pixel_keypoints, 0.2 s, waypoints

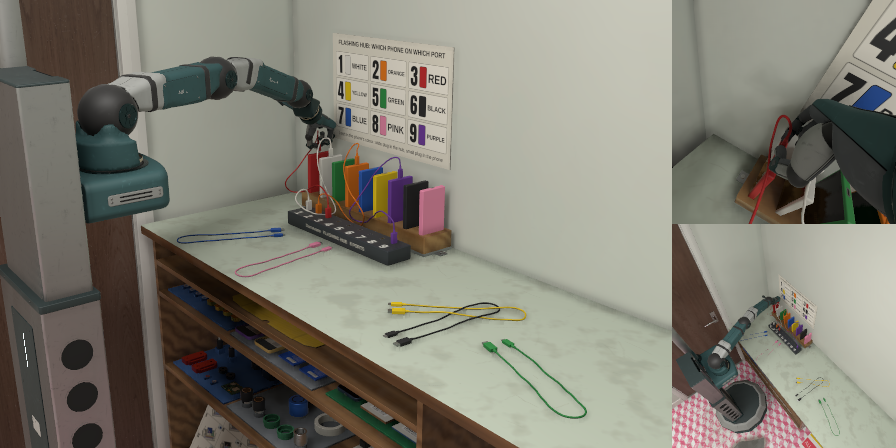R -50 -218 2412, -14 81 57, 79 -26 56, 2, tips 19 34 106, 18 58 107, 6 45 63. Base. Camera 732, -1 -95 -32

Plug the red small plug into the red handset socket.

R487335500481391501484389499t501517491i503486492m500500500 B500500500
